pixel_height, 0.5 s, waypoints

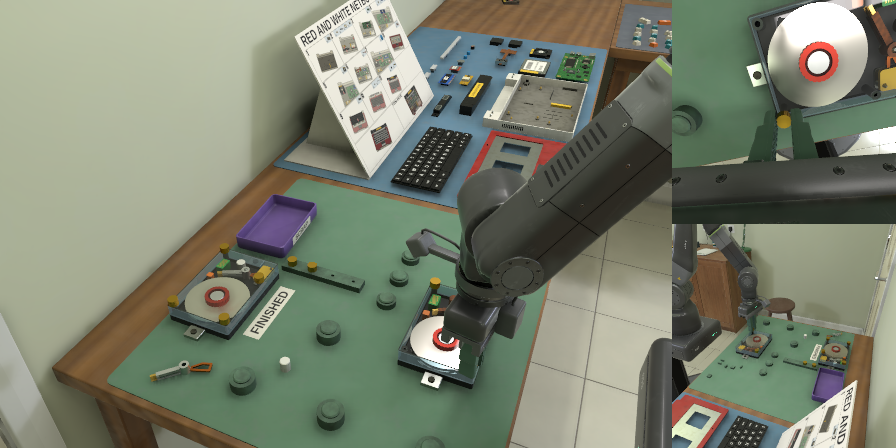R 159 572 489, 0 100 0, 56 0 83, 13. Base. Camera 616, -1 59 81, 100 2 0

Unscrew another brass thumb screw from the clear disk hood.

R471360044500463500515 B500500500
